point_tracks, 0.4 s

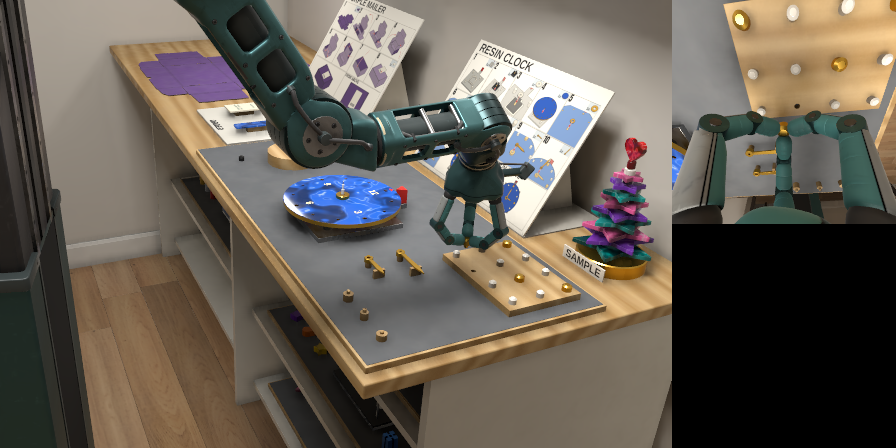R 211 32 1210, -4 89 45, -20 44 -88, 11, tips 0 -14 136, 12 7 136, -11 7 136. Base. Camera 1467, 4 -89 -45
0: (474.1, 174.9, 1.155)
1: (465.7, 238.7, 1.223)
2: (464.8, 247.4, 1.196)
3: (0.000, -0.014, 0.136)
4: (0.012, 0.007, 0.136)
5: (-0.011, 0.007, 0.136)
base: (0.000, 0.000, 0.000)

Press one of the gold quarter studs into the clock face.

0: (425.5, 141.8, 1.202)
1: (418.4, 206.3, 1.265)
2: (419.7, 211.5, 1.247)
3: (0.000, -0.004, 0.129)
4: (-0.001, -0.001, 0.125)
5: (0.001, -0.001, 0.125)
